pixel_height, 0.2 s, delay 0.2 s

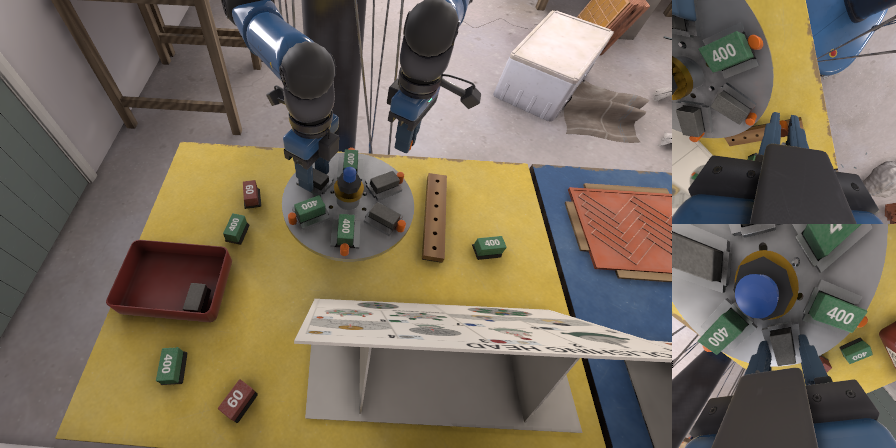R -35 546 471, 0 100 1, -56 0 -83, 41. L 141 518 532, 0 100 0, 56 0 83, 14. Base. Camera 645, 1 84 55, 100 -1 0

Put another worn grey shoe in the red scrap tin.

R313174099500500500460 L404141127500500500486 B500500500
